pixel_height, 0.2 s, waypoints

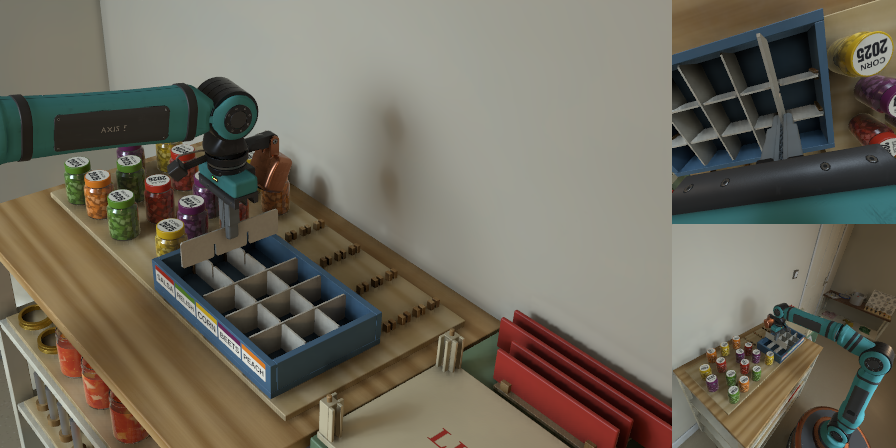R -157 814 1288, 0 100 0, -62 0 79, 2. Camera 946, 2 53 85, 100 -3 0

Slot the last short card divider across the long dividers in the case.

R227230130500498500498
